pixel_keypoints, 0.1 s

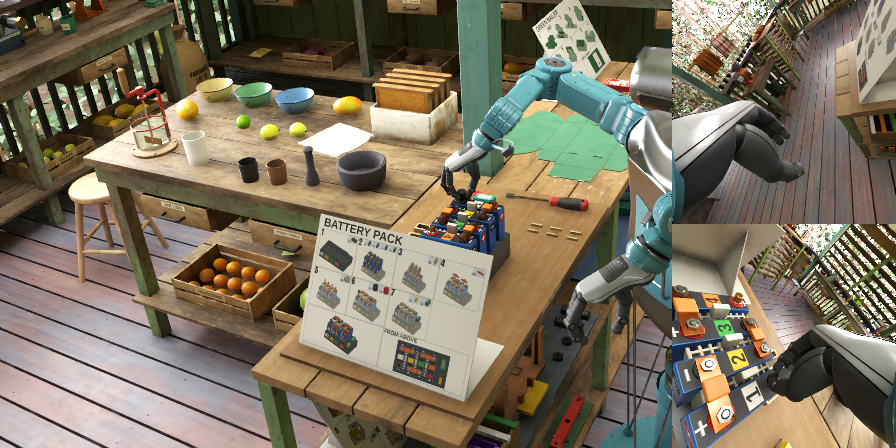R 310 -74 1984, 10 85 51, -99 5 11, 13, tips 17 31 124, 22 56 125, 5 61 125. L 415 167 1264, 12 85 51, 98 -17 5, 43, tips 15 -18 125, 21 -76 126, 5 -76 126. Base. Camera 2036, -12 -85 -51

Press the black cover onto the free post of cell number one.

R622394503627458503620460503t502525490i498484493m500490496 L764563500777651500742661500t500500500i500500500 B500500500
